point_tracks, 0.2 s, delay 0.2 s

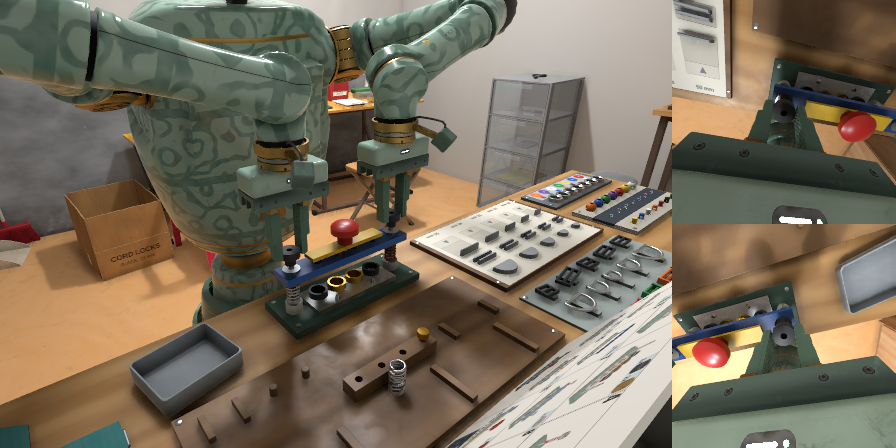R -66 33 589, 2 90 43, -82 26 -52, 28. L 92 -20 693, 2 91 42, -81 27 -53, 29. Base. Camera 1199, -2 -90 -43
0: (282.0, 163.9, 0.538)
1: (302.8, 241.6, 0.601)
2: (272.7, 251.5, 0.577)
10: (393.2, 138.6, 0.643)
11: (379.6, 214.4, 0.681)
12: (401.3, 207.0, 0.706)
base: (0.000, 0.000, 0.000)

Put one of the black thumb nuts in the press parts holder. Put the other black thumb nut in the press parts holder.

0: (281.8, 163.8, 0.537)
1: (291.9, 243.3, 0.596)
2: (283.2, 249.3, 0.581)
10: (392.8, 137.3, 0.642)
11: (387.9, 211.6, 0.686)
12: (392.8, 207.4, 0.701)
